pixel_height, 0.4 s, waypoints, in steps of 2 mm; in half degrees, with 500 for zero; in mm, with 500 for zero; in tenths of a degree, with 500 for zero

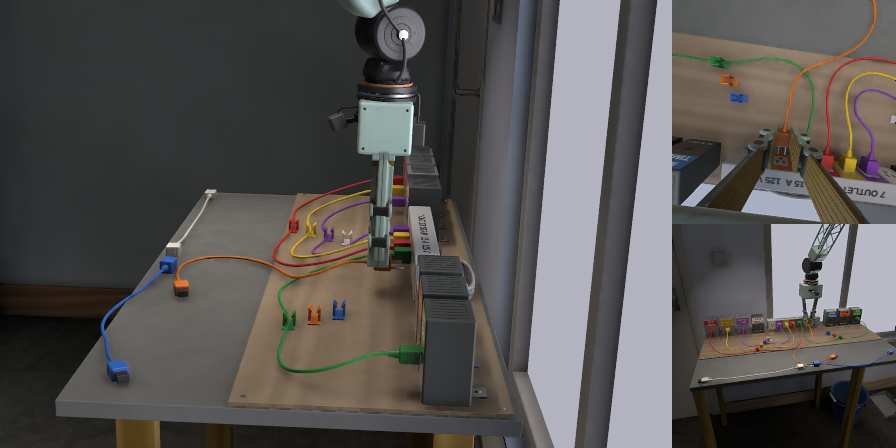R 80 453 1484, -1 100 0, 4 0 100, 21. Base. Camera 1330, 1 27 96, 100 -3 0

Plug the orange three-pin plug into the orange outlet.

R379249438500500498479 B500500500
